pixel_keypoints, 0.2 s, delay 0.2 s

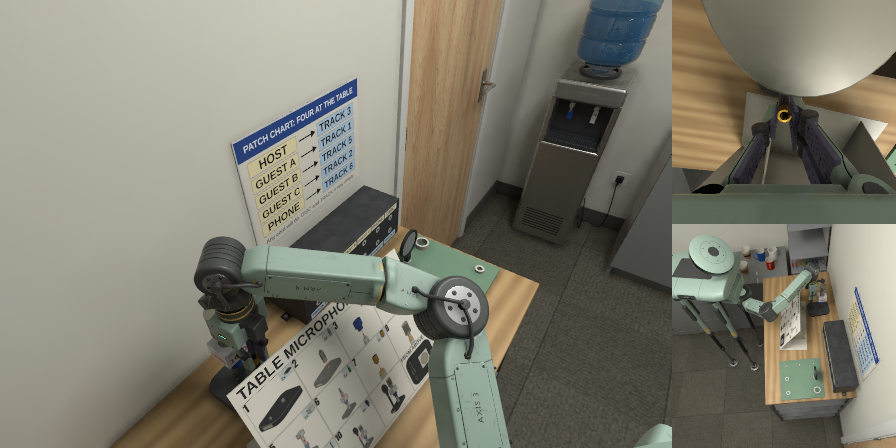R -158 252 736, 5 77 64, 50 -58 65, 15. Base. Camera 828, -6 -77 -64

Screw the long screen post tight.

R403638500409698514424694487 B500500500
